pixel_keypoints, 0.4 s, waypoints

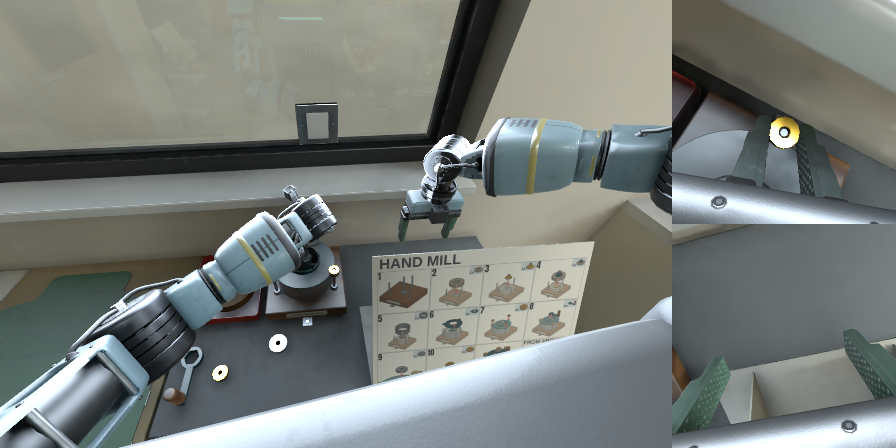R 215 24 645, 1 71 70, 100 -8 6, 98. L -87 25 706, -22 17 96, 93 -26 25, 23. Base. Head -12 45. Camera 1436, 0 -71 -71

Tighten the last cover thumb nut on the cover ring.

R598456500562516500609510500 L449503498471514487460511513 B501500500 E501500
